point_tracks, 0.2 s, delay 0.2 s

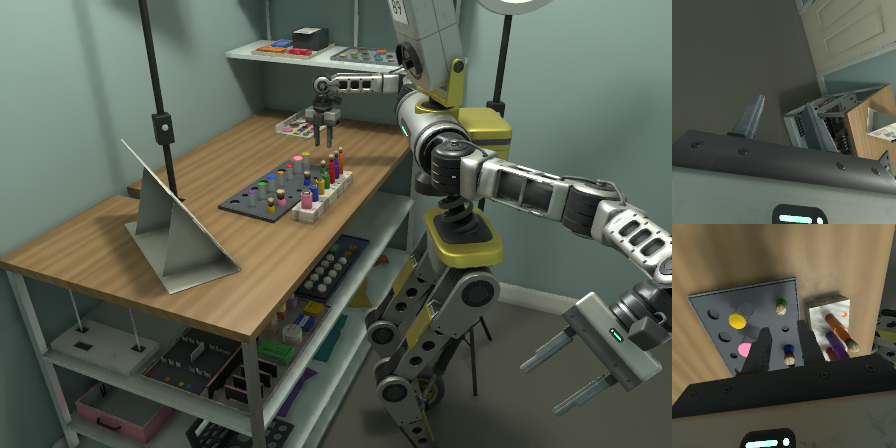R -44 -279 1887, 1 87 48, 92 18 -35, 34. L 267 205 690, -71 66 26, -50 -73 47, 50. Base. Camera 1606, 0 -87 -49
0: (321.7, 108.5, 1.829)
1: (315.3, 141.3, 1.896)
2: (329.4, 143.4, 1.878)
10: (626.1, 327.9, 0.658)
11: (527.1, 361.7, 0.706)
12: (565.0, 409.9, 0.673)
base: (0.000, 0.000, 0.000)

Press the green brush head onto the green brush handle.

0: (321.4, 113.5, 1.843)
1: (314.9, 145.8, 1.911)
2: (329.0, 148.0, 1.892)
10: (625.9, 328.2, 0.658)
11: (526.9, 362.0, 0.706)
12: (564.8, 410.2, 0.673)
